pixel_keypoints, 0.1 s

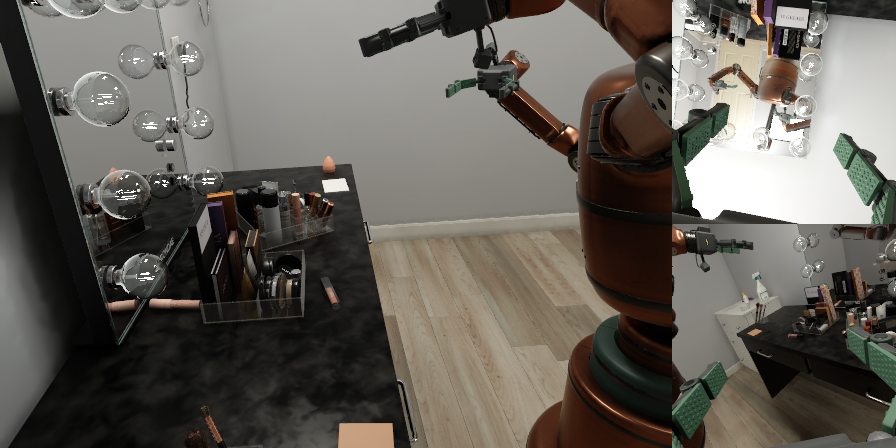R 360 -341 1342, -61 46 -64, -77 -17 61, 138. L 48 -275 799, -94 30 19, -9 31 -95, 125. Camera 564, -5 -91 -42

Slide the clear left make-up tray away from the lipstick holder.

R654286500 L596206525527266560524242497
